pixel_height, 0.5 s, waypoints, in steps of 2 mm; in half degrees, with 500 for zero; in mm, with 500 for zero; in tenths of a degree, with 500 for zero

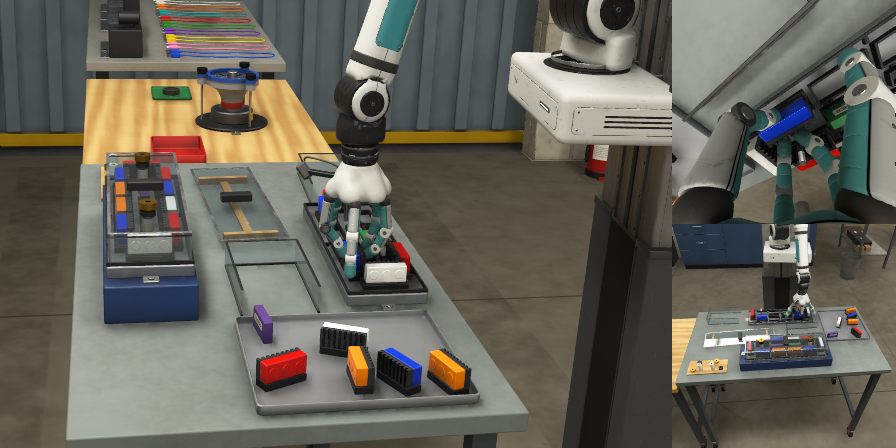R 66 668 1696, 2 100 1, 98 -2 20, 23, tips 0 -20 147, 89 -29 145, 11 16 146, -11 16 146, -89 -29 145. Base. Camera 1583, 2 35 94, 100 -5 0

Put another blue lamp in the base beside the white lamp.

R356250455499500501485t500514493i500500500m497490496r503490496l499500500 B500500500
